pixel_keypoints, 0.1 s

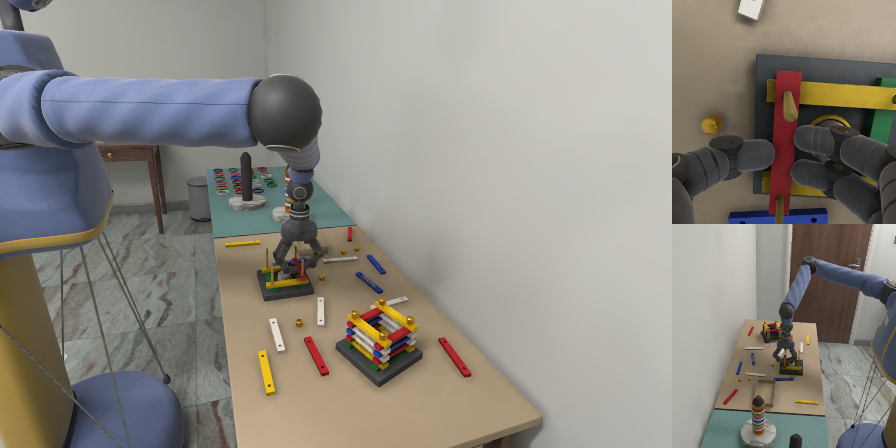R -116 142 1164, -6 91 40, -94 8 -32, 13, tips 0 -19 158, 15 17 160, -15 17 160. Base. Camera 644, 5 -92 -40

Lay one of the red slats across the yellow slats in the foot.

R463516502465568500459569504t500505497i500496499m500496499 B500500500
